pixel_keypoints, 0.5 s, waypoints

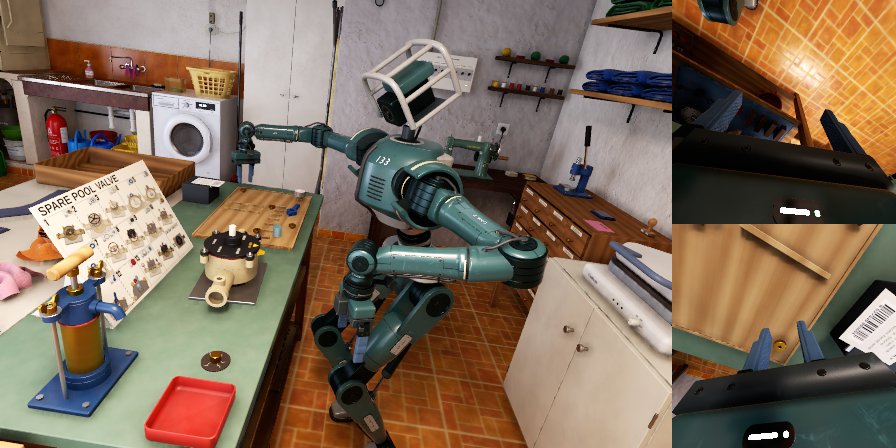R -382 -187 1706, -12 92 38, -81 13 -57, 36. L 32 259 916, -12 92 38, 27 40 -88, 110. Base. Camera 1437, 12 -92 -38

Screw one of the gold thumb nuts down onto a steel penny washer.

R409395542413434542402435541 L520602500 B500500500
